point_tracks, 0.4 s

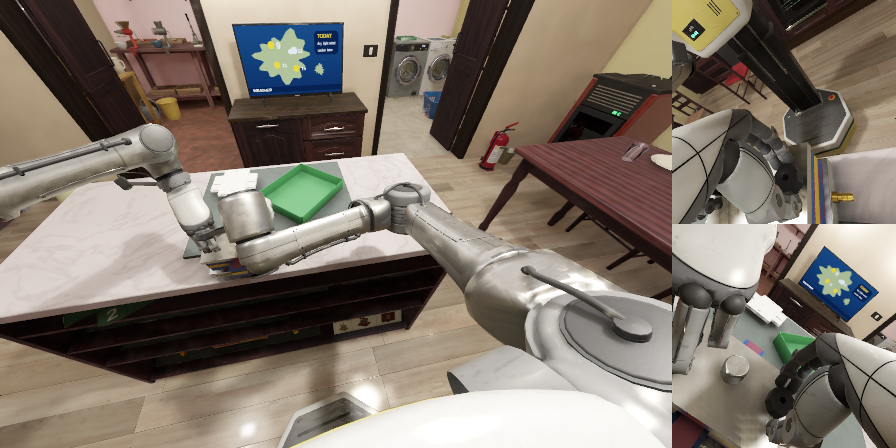R -200 23 602, -4 59 81, -22 -79 57, 39, tips 14 23 134, 26 79 135, 6 78 135, -11 43 71. L -334 40 584, -2 58 82, -62 -65 44, 38, tips 14 -23 134, 26 -77 136, 7 -79 135, -11 -43 71. Base. Head -19 46. Camera 570, 0 -69 -72
0: (248.6, 201.8, 0.505)
1: (261.0, 240.7, 0.585)
2: (260.3, 222.8, 0.619)
3: (0.014, 0.023, 0.134)
4: (0.026, 0.079, 0.135)
5: (0.006, 0.078, 0.135)
6: (-0.011, 0.043, 0.071)
10: (182.0, 209.8, 0.486)
11: (202.7, 231.1, 0.597)
12: (210.8, 246.3, 0.571)
13: (0.014, -0.023, 0.134)
14: (0.026, -0.077, 0.136)
15: (0.007, -0.079, 0.135)
16: (-0.011, -0.043, 0.071)
base: (0.000, 0.000, 0.000)
head: (-0.325, 0.798)

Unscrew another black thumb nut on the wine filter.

0: (248.0, 201.8, 0.505)
1: (261.0, 235.6, 0.594)
2: (260.5, 227.1, 0.610)
3: (0.017, 0.048, 0.128)
4: (0.024, 0.065, 0.133)
5: (0.006, 0.065, 0.132)
6: (-0.011, 0.043, 0.069)
10: (182.6, 209.7, 0.486)
11: (203.7, 233.3, 0.593)
12: (209.8, 244.5, 0.574)
13: (0.015, -0.032, 0.133)
14: (0.025, -0.067, 0.135)
15: (0.007, -0.068, 0.134)
16: (-0.011, -0.044, 0.071)
head: (-0.324, 0.798)
